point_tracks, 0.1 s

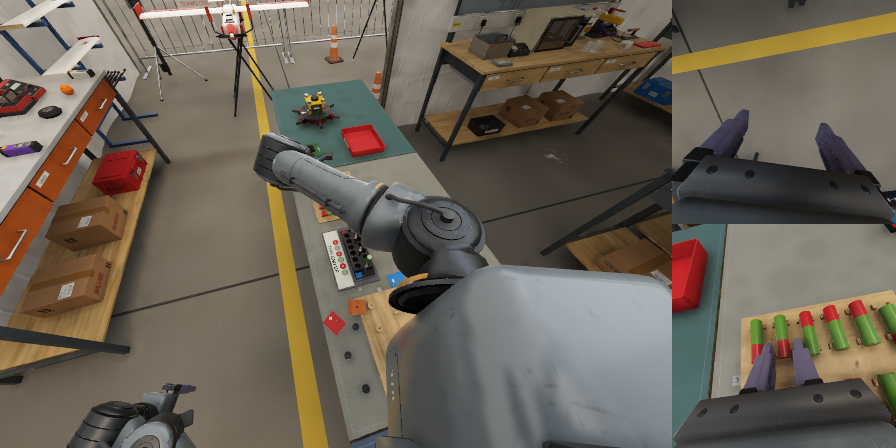R 2 -185 967, 68 25 69, 27 79 -55, 27. L -375 456 531, 0 57 82, -8 82 -57, 94. Base. Head -85 55. Camera 717, 0 -57 -82
0: (314.9, 168.7, 0.884)
1: (334.1, 176.6, 0.980)
2: (336.9, 184.0, 0.954)
10: (141.1, 423.4, 0.433)
11: (164.7, 448.5, 0.499)
12: (188.0, 385.5, 0.564)
base: (0.000, 0.000, 0.000)
head: (-1.490, 0.964)

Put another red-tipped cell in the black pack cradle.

0: (314.9, 168.6, 0.884)
1: (334.9, 178.6, 0.972)
2: (336.1, 181.8, 0.961)
head: (-1.488, 0.964)
